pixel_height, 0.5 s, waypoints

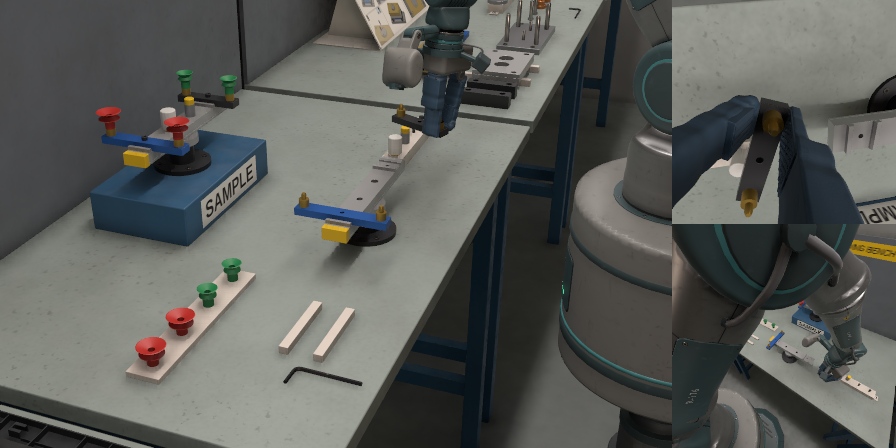R 161 631 1538, -10 99 -9, -68 -13 -72, 23. Base. Camera 744, -1 47 88, 100 1 0

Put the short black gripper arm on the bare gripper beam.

R378139120499457501477 B500500500
